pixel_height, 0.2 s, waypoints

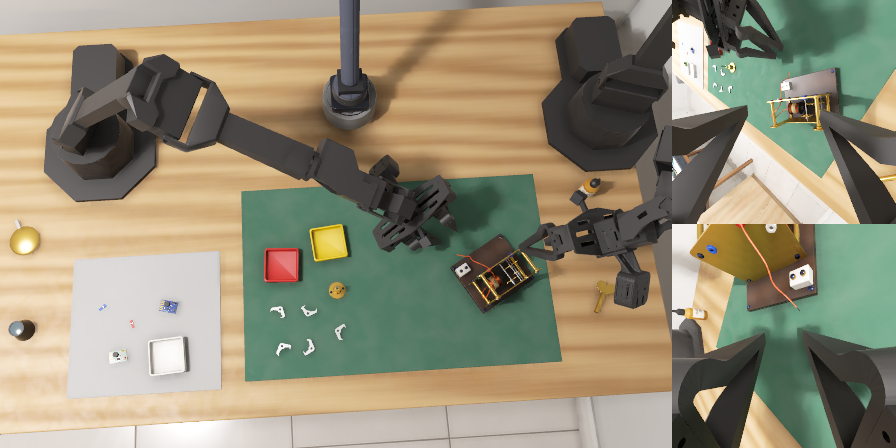R 182 1021 269, 65 75 -10, -69 54 -48, 34. L 308 912 219, -58 81 -4, 78 56 28, 66. Camera 1071, 0 96 27, 100 0 0

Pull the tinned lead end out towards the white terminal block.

R440228070500500498519 L539245158500500500500
